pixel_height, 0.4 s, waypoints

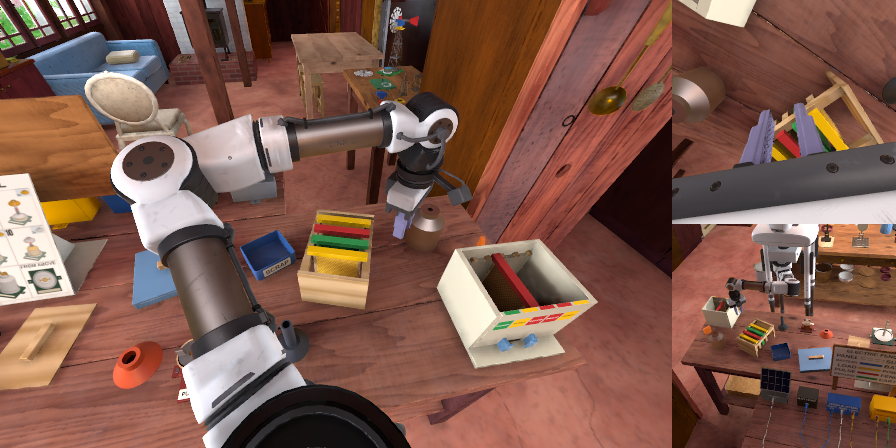R 137 391 387, 0 100 0, -57 0 -82, 24. Base. Camera 599, 0 70 71, 100 0 0

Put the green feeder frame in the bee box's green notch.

R351221189500457500500 B500500500
